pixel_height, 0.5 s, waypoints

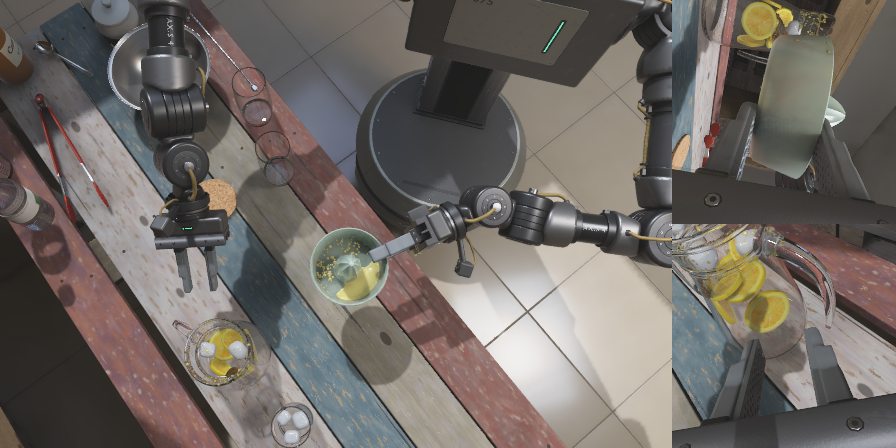R -224 936 145, 6 57 -82, -100 3 -6, 32. L 68 927 189, -91 0 -42, 4 -100 -8, 42. Camera 1073, 0 97 26, 100 0 0

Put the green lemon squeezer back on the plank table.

R272258144528494492500 L393255080492497498490
